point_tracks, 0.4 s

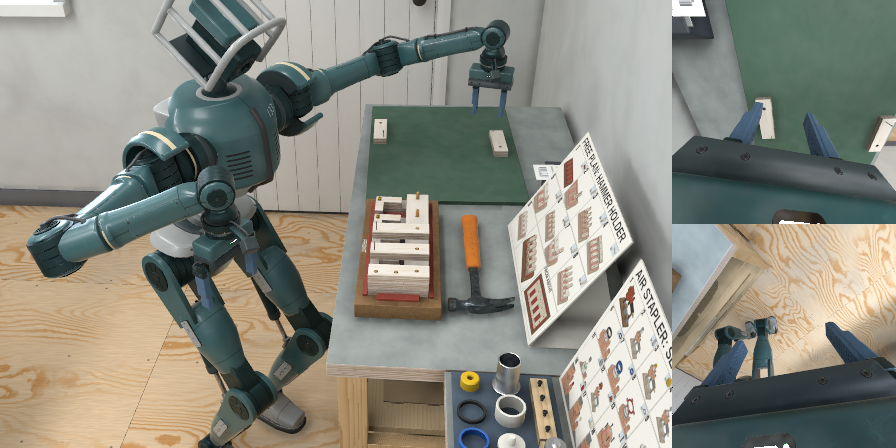R -197 111 1365, 3 82 57, -58 47 -66, 110. L 405 -303 1965, 2 83 56, -94 -17 28, 58. Base. Camera 1899, -3 -82 -56
0: (221.4, 229.8, 1.297)
1: (251.9, 264.9, 1.408)
2: (204.4, 301.9, 1.322)
10: (491.5, 66.9, 1.897)
11: (472.4, 107.5, 1.976)
12: (501.6, 111.2, 1.954)
base: (0.000, 0.000, 0.000)

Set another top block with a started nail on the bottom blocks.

0: (221.4, 230.0, 1.297)
1: (251.9, 265.1, 1.408)
2: (204.4, 302.1, 1.322)
10: (503.1, 69.8, 1.979)
11: (484.2, 110.1, 2.051)
12: (512.7, 110.9, 2.044)
